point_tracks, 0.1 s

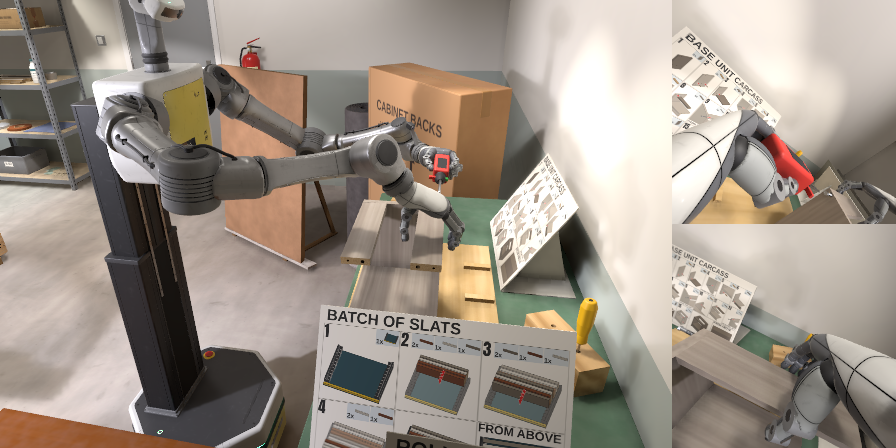R 200 26 1031, 7 78 62, 98 7 -21, 81, tips 11 3 134, 25 99 136, 6 100 135, -11 100 131. L 302 -162 1371, -22 49 -84, -97 -7 21, 35, tips 14 -25 134, 19 -77 135, 5 -76 135, -13 -64 130. Base. Camera 1509, -3 -89 -45
0: (430.1, 189.5, 0.957)
1: (403.9, 233.3, 1.042)
2: (451.2, 236.9, 1.021)
3: (0.011, 0.003, 0.134)
4: (0.025, 0.099, 0.136)
5: (0.006, 0.100, 0.135)
6: (-0.011, 0.100, 0.131)
10: (441.3, 151.4, 1.472)
11: (430.3, 166.3, 1.377)
12: (449.9, 167.1, 1.365)
13: (0.014, -0.025, 0.134)
14: (0.019, -0.077, 0.135)
15: (0.005, -0.076, 0.135)
16: (-0.013, -0.064, 0.130)
base: (0.000, 0.000, 0.000)

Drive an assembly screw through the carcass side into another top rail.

0: (429.9, 189.4, 0.956)
1: (403.6, 233.2, 1.042)
2: (451.2, 236.9, 1.021)
3: (0.011, 0.002, 0.134)
5: (0.006, 0.099, 0.135)
10: (440.0, 160.9, 1.471)
11: (432.0, 173.1, 1.369)
12: (446.3, 173.8, 1.361)
13: (0.014, -0.075, 0.110)
14: (0.021, -0.043, 0.122)
15: (0.005, -0.056, 0.127)
16: (-0.013, -0.067, 0.131)
